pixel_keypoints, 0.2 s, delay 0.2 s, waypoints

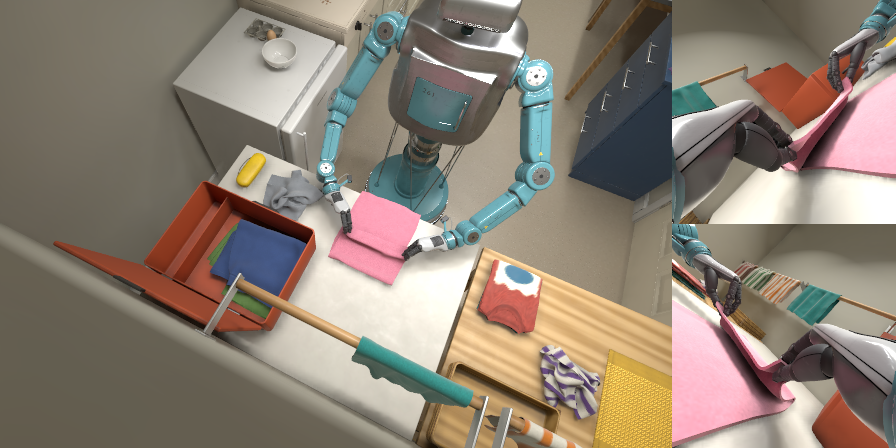R 40 17 1343, 21 90 39, 24 34 -91, 0, tips 14 43 125, 20 56 126, 4 54 127. L 244 110 1303, -66 51 55, 66 6 75, 0, tips 15 -38 124, 22 -48 125, 4 -46 125. Base. Camera 1278, 2 -41 -91

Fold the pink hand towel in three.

R502458500507500513511508488t502478499i501522499m500521498 L597520500574545511565545488t501522501i499472501m500474500 B500500500
